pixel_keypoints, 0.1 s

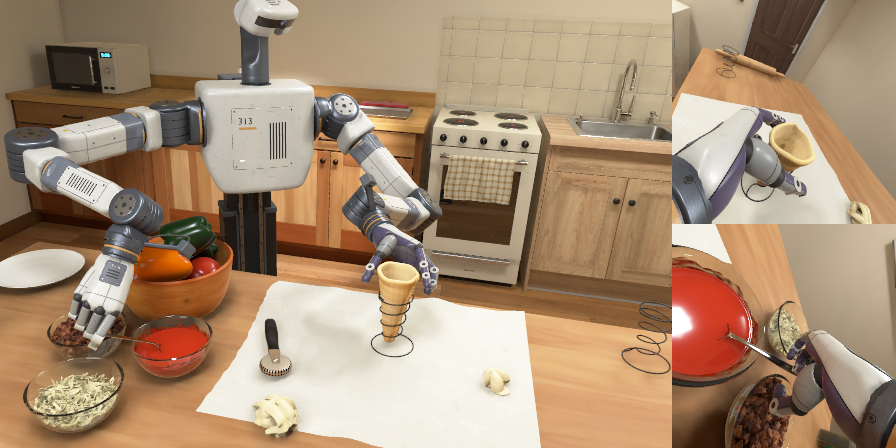R -406 193 946, -43 84 31, 14 41 -90, 27, tips 16 18 106, 16 76 107, 7 44 75, -10 40 66, -22 39 60. L 113 105 1021, -23 71 -66, -97 -12 22, 96, tips 15 10 123, 24 -102 125, 6 -103 125, -10 -41 65, -21 -39 59. Base. Camera 609, 3 -93 -37

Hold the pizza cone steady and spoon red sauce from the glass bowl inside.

R284582500266656498259678502t500500500i500500500m500500500r500500499l500500501 L570513500t500500500i500499500m500500500r500501500l500500499
